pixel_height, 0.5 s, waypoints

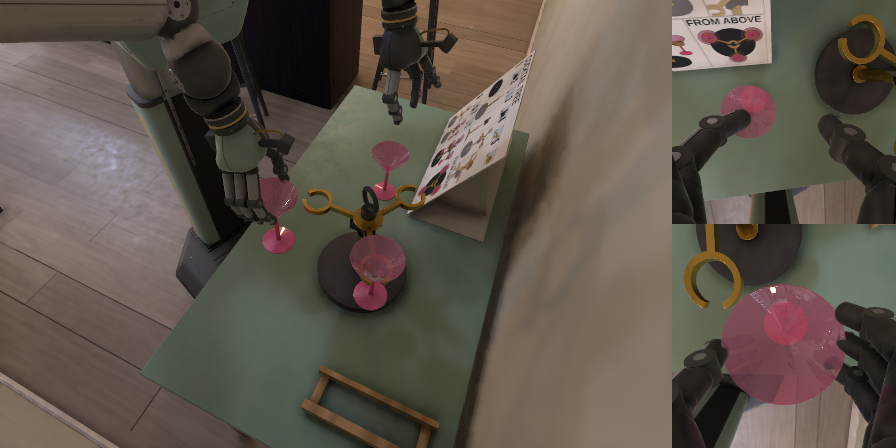R -107 498 428, 27 96 -11, -33 -1 -94, 81, tips 0 -51 145, 23 45 147, 0 47 146, -23 38 147. L 141 458 623, 19 95 -23, -56 -9 -83, 50, tips 0 35 145, 23 -99 132, 0 -33 146, -23 -102 129. Base. Camera 761, 1 80 60, 100 -1 0

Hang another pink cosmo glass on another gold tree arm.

R294171266500496497486t500510500i500493500m500490500r500500500 L405106303500500500499t500500500i500496496m500500500r500501500 B500500500
